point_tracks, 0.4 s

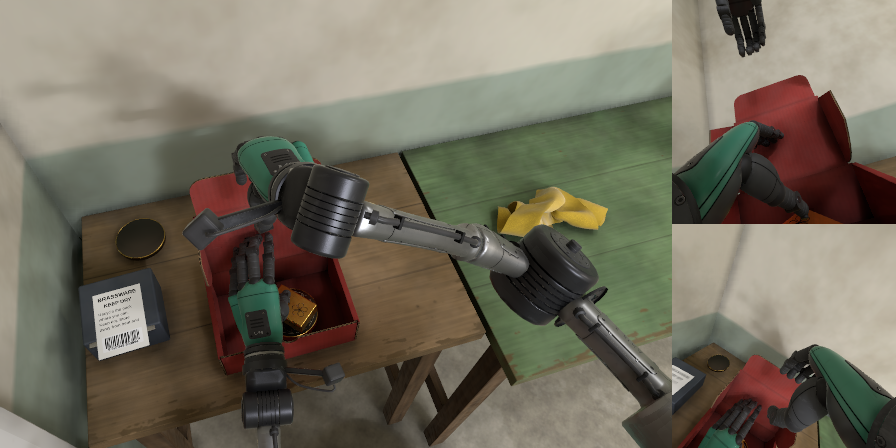R -101 -29 625, -25 37 90, -33 -90 28, 50, tips 15 15 124, 21 80 126, 4 80 125, -12 80 121, -27 83 109. L -100 75 841, 5 -48 87, 25 85 46, 96, tips 15 9 124, 21 -105 124, 4 -106 125, -13 -107 121, -28 -104 102. Base. Camera 851, 4 -57 -82
0: (264.6, 150.2, 0.517)
1: (260.8, 224.8, 0.615)
2: (244.8, 173.9, 0.635)
3: (0.015, 0.015, 0.124)
4: (0.021, 0.080, 0.126)
5: (0.004, 0.080, 0.125)
6: (-0.012, 0.080, 0.121)
7: (-0.027, 0.083, 0.109)
10: (262.0, 315.0, 0.737)
11: (285.0, 296.0, 0.868)
12: (263.4, 239.0, 0.815)
13: (0.015, 0.009, 0.124)
14: (0.021, -0.105, 0.124)
15: (0.004, -0.106, 0.125)
16: (-0.013, -0.107, 0.121)
17: (-0.028, -0.104, 0.102)
base: (0.000, 0.000, 0.000)

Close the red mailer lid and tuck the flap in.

0: (237.4, 77.0, 0.535)
1: (242.9, 153.0, 0.641)
2: (230.0, 103.5, 0.656)
3: (0.015, 0.014, 0.124)
4: (0.021, 0.079, 0.126)
5: (0.004, 0.079, 0.125)
6: (-0.012, 0.079, 0.121)
7: (-0.027, 0.082, 0.109)
10: (262.0, 318.7, 0.749)
11: (284.3, 301.5, 0.881)
12: (263.5, 244.7, 0.830)
13: (0.009, 0.039, 0.108)
14: (0.021, -0.106, 0.124)
16: (-0.013, -0.108, 0.121)
